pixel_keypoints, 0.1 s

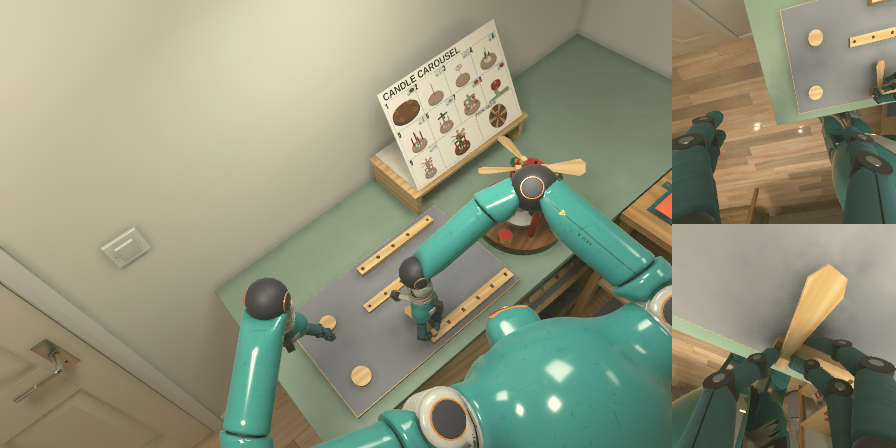R 235 262 1293, 27 67 70, 41 -73 54, 23, tips 0 -14 145, 12 41 146, -12 11 147. L -80 252 1030, 13 56 82, 92 -38 11, 126, tips 0 75 145, 12 -74 147, -12 -74 147. Base. Camera 1286, -14 -56 -82

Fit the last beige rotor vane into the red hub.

R586612492590661494595643491t500501501i500500500m500499499 L446653500 B500500500
